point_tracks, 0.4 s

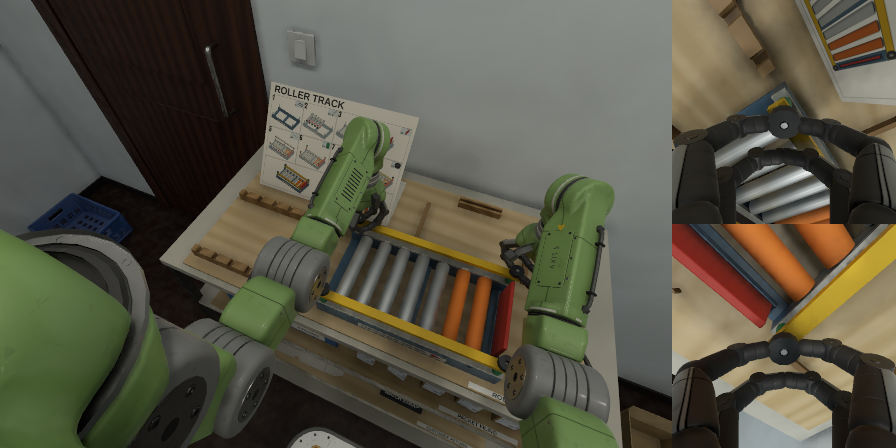R 424 107 755, 8 58 81, -37 -73 57, 22, tips 17 -18 131, 18 20 130, -18 6 130, -18 -4 130. L 71 4 836, 5 67 74, 85 -41 32, 21, tips 17 18 130, 18 -19 130, -18 -5 130, -18 5 130. Base. Head 24 52. Camera 1635, 0 -61 -79
0: (543.2, 241.7, 0.658)
1: (527.1, 277.5, 0.743)
2: (514.4, 262.6, 0.766)
3: (0.017, -0.018, 0.131)
4: (0.018, 0.020, 0.130)
5: (-0.018, 0.006, 0.130)
6: (-0.018, -0.004, 0.130)
10: (364.0, 189.2, 0.747)
11: (369.9, 221.4, 0.843)
12: (356.4, 228.1, 0.829)
13: (0.017, 0.018, 0.130)
14: (0.018, -0.019, 0.130)
15: (-0.018, -0.005, 0.130)
16: (-0.018, 0.005, 0.130)
base: (0.000, 0.000, 0.000)
head: (0.420, 0.907)

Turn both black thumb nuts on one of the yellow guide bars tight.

0: (543.4, 242.2, 0.656)
1: (524.6, 276.8, 0.743)
2: (519.2, 266.5, 0.760)
3: (0.019, -0.002, 0.121)
4: (0.016, -0.005, 0.117)
5: (-0.018, -0.017, 0.113)
6: (-0.018, 0.018, 0.113)
10: (362.8, 189.7, 0.746)
11: (366.0, 224.3, 0.837)
12: (356.1, 226.6, 0.832)
13: (0.018, 0.001, 0.121)
14: (0.015, 0.004, 0.117)
15: (-0.018, 0.017, 0.114)
16: (-0.018, -0.018, 0.113)
